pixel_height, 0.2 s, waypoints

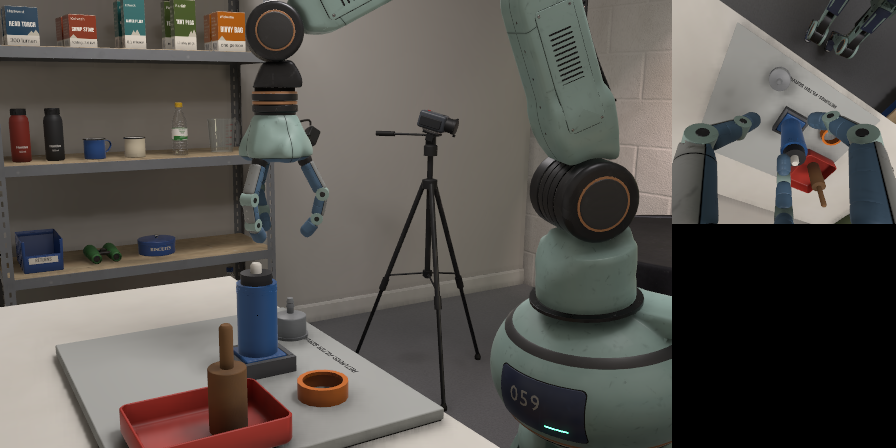R -79 183 919, 0 100 0, 51 0 -86, 62, tips 0 -39 146, 33 19 146, -34 19 147. Base. Camera 367, 0 19 98, 100 0 0

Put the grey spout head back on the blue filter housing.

R285243153501499500500t500499500i500500500m499500500 B500500500
